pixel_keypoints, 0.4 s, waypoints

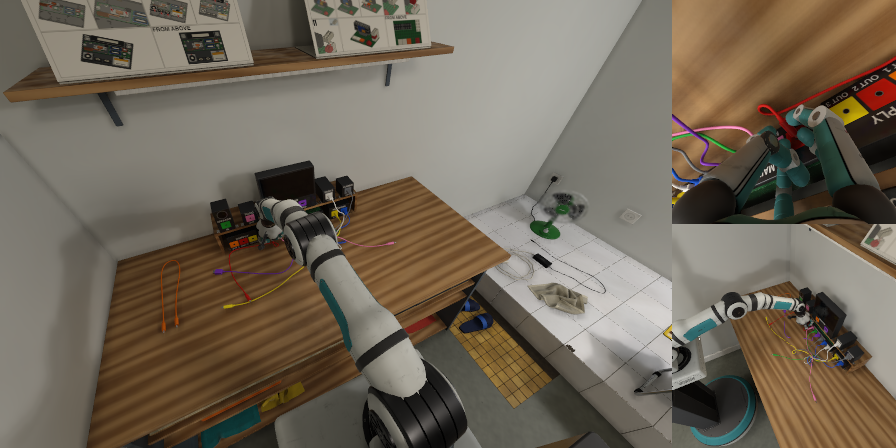R -282 60 1145, -15 47 87, -40 -84 38, 37, tips 0 28 100, 17 -6 146, 15 21 146, -15 21 146, -17 -6 147. Base. Camera 866, 0 -73 -68

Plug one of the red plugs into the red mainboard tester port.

R434505502437529505433513502t500500500i500500500m500500500r500500500l500500500 B500500500
